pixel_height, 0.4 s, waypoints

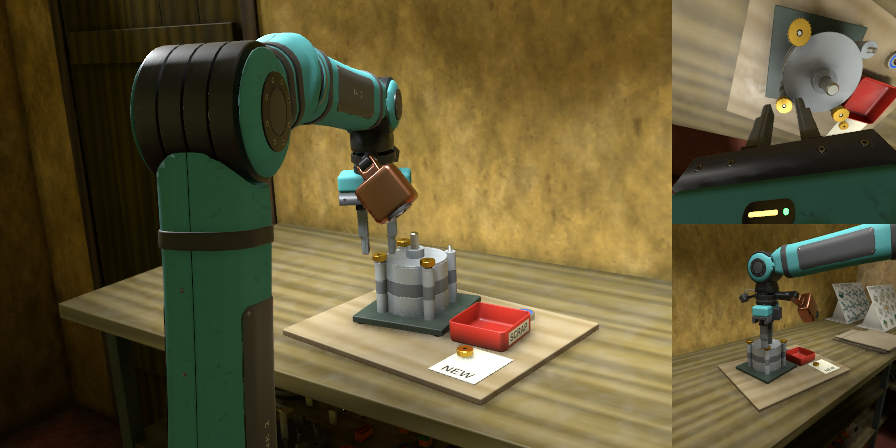R 42 373 1224, 0 100 0, 99 0 -14, 31. Camera 509, -2 26 96, 100 7 0

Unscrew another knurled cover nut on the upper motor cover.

R378252124
